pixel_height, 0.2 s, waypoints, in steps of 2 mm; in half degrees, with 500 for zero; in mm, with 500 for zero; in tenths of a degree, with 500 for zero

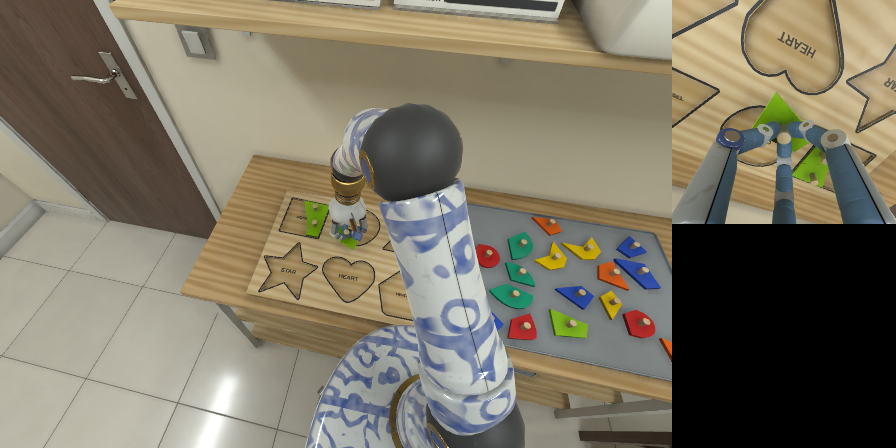R 28 685 450, 1 100 -1, -96 1 29, 8, tips 0 -13 146, 10 6 146, -9 6 146. Base. Camera 1527, 0 82 57, 100 0 0

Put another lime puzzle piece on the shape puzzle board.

R324223421500482501492t500507497i489493494m510495495 B500500500
